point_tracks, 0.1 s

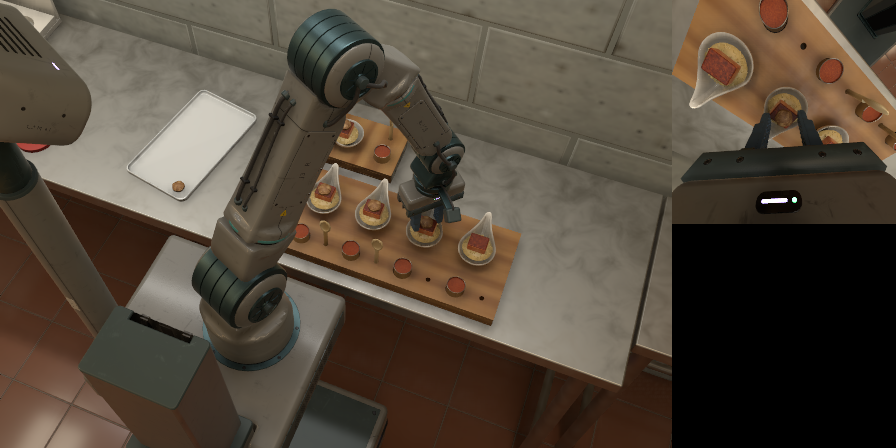R 172 -8 1411, 2 53 85, -92 33 -19, 38. Base. Camera 1279, -1 -53 -85
0: (431.3, 182.5, 1.309)
1: (439.4, 213.8, 1.416)
2: (411.9, 224.0, 1.405)
base: (0.000, 0.000, 0.000)

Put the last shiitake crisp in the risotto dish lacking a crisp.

0: (431.5, 181.2, 1.306)
1: (439.6, 212.7, 1.413)
2: (412.0, 222.9, 1.402)
